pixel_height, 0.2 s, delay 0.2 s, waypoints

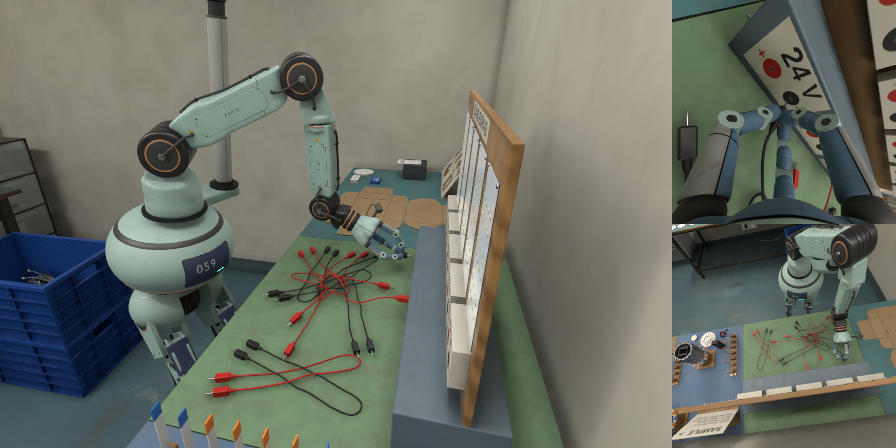R 178 503 950, 85 48 -24, -1 -43 -90, 3, tips 0 -13 145, 2 1 141, -11 7 146. Base. Camera 556, 0 40 92, 100 1 0

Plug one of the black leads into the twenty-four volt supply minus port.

R405251053500504499498t499517490i495497497m520479483 B499500500
